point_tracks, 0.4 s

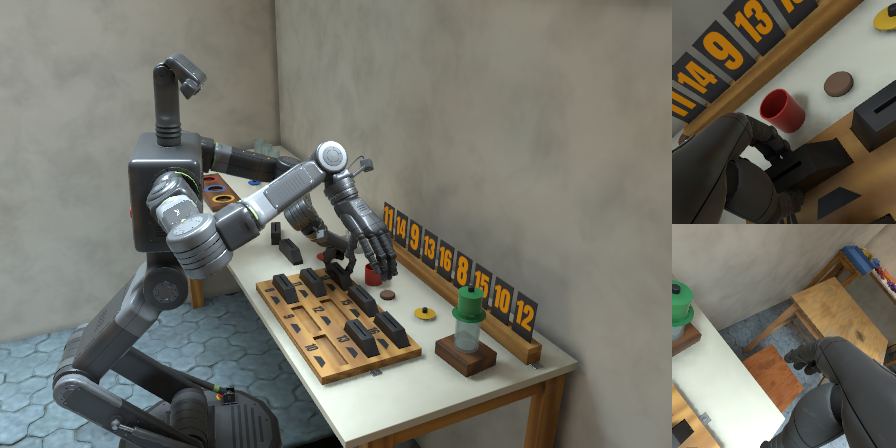R 69 78 1230, 1 92 40, 72 27 -64, 96, tips 15 -12 123, 21 106 124, 4 106 125, -13 107 122, -28 104 102. L 10 140 1712, 1 92 40, -92 17 -37, 27, tips 15 -25 124, 24 -67 125, 6 -67 125, -10 -43 56, -22 -42 51. Base. Camera 850, -1 -92 -40
0: (369.5, 206.7, 1.182)
1: (348.1, 252.4, 1.268)
2: (390.8, 270.2, 1.193)
3: (0.015, -0.012, 0.123)
4: (0.021, 0.106, 0.124)
5: (0.004, 0.106, 0.125)
6: (-0.013, 0.107, 0.122)
7: (-0.028, 0.104, 0.102)
10: (338.1, 233.8, 1.664)
11: (330.9, 273.8, 1.703)
12: (346.0, 270.5, 1.721)
13: (0.015, -0.025, 0.124)
14: (0.024, -0.067, 0.125)
15: (0.006, -0.067, 0.125)
16: (-0.010, -0.043, 0.056)
17: (-0.022, -0.042, 0.051)
base: (0.000, 0.000, 0.000)

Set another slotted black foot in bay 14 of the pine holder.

10: (337.9, 233.8, 1.664)
11: (330.1, 273.8, 1.704)
12: (346.3, 270.4, 1.722)
13: (0.015, -0.023, 0.124)
14: (0.023, -0.070, 0.126)
15: (0.006, -0.069, 0.125)
17: (-0.021, -0.042, 0.051)
